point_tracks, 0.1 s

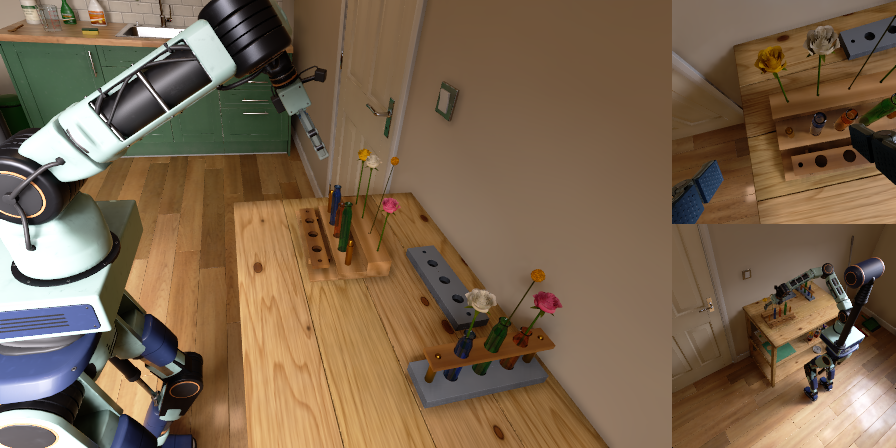R -47 -208 978, 37 67 64, 26 58 -77, 138. Base. Camera 1491, 9 -81 -58
0: (297.0, 104.2, 0.901)
1: (310.7, 132.4, 1.038)
2: (324.2, 157.5, 0.917)
base: (0.000, 0.000, 0.000)

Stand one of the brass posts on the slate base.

0: (294.9, 103.4, 0.898)
1: (309.8, 133.4, 1.027)
2: (321.3, 155.0, 0.922)
